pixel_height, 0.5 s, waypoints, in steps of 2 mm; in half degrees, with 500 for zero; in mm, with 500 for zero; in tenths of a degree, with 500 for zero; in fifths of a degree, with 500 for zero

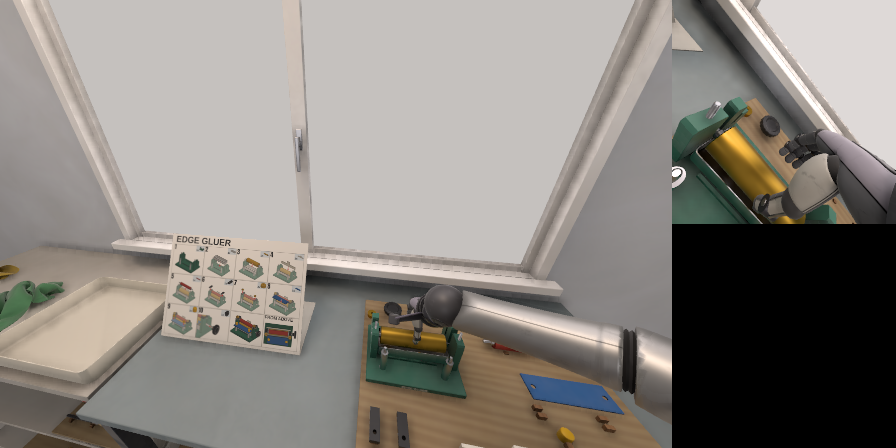R 194 479 394, -1 100 0, 15 0 99, 54, tips 12 6 104, 17 73 105, 3 73 105, -10 73 103. Base. Head 9 26. Camera 1365, 0 43 90, 100 0 0

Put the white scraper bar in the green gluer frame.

R413326445500500500502t500498501i500503501m500501500r500498500 B500500500
